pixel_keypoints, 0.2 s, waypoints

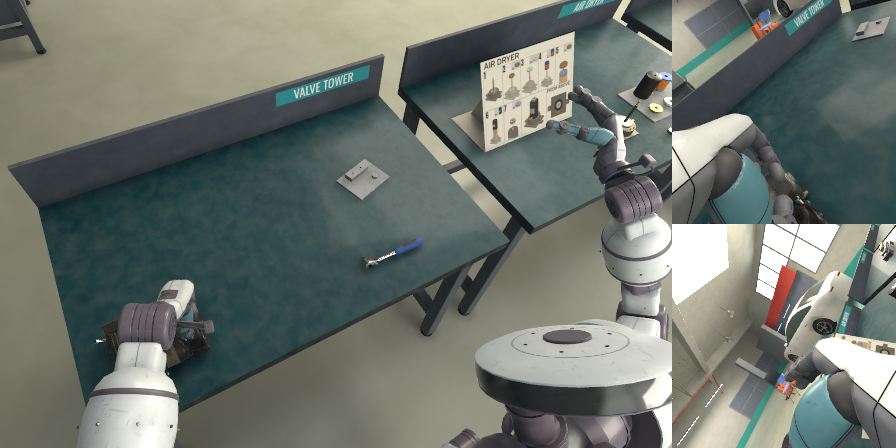R 534 -265 1073, -77 -59 25, 63 -63 45, 119, tips 21 -14 152, 30 130 154, 6 130 155. L -336 219 1072, -2 60 80, 16 80 -58, 8, tips 24 -38 133, 26 -78 136, 9 -54 93. Base. Camera 1134, 5 -58 -81

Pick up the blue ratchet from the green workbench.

R775370500 L338600484349647484350626488t500500500i500500500m500500500 B500500500
